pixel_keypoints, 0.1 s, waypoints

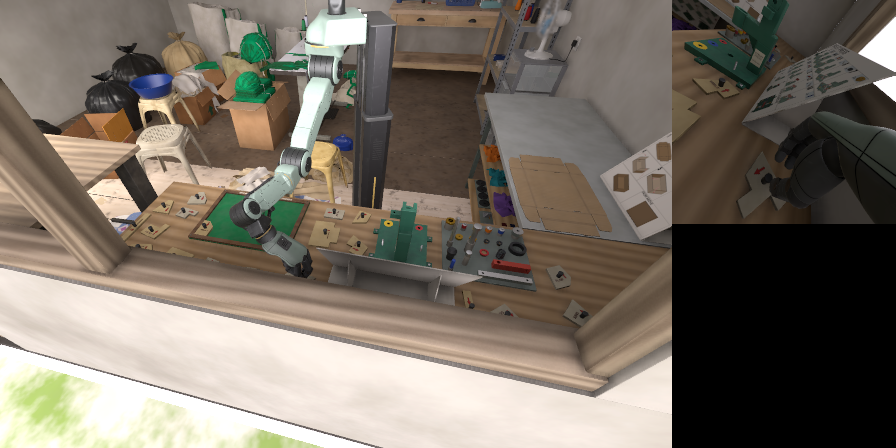R -130 149 1007, 2 71 70, 93 25 -28, 25, tips 20 34 149, 31 77 150, 8 79 150, -13 48 80. Base. Camera 886, -2 -71 -70

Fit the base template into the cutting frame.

R456532506456565504465570507t500502500m500498500r500500499 B500500500
